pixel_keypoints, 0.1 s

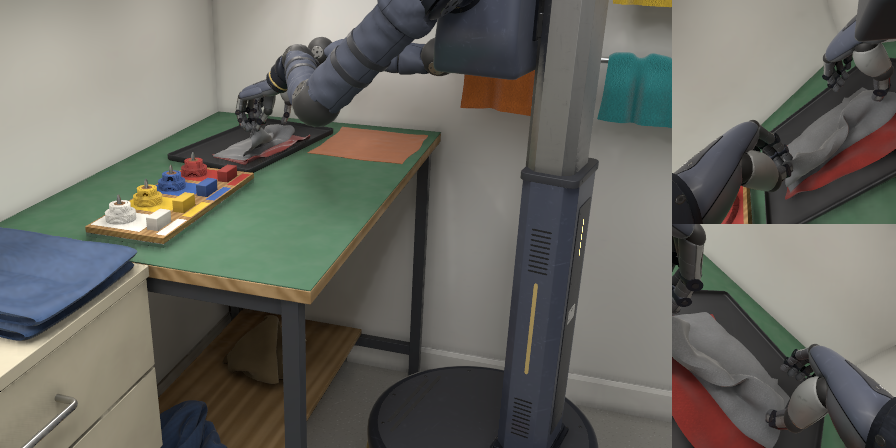R -175 -289 2103, -17 90 41, -97 -23 10, 59, tips 15 10 125, 21 83 125, 4 84 126, -13 84 122, -28 87 109. L -197 -241 1925, -15 88 45, 86 34 -38, 0, tips 15 -43 122, 21 -56 125, 4 -55 124, -13 -53 122, -28 -54 109. Base. Camera 596, 0 -93 -38

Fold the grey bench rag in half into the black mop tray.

R438279501448349501417338502t500500500i500500500m500500500r500500500l500499500 L425282500t501493497i499506498m500501499r500500500l501500500 B500500500
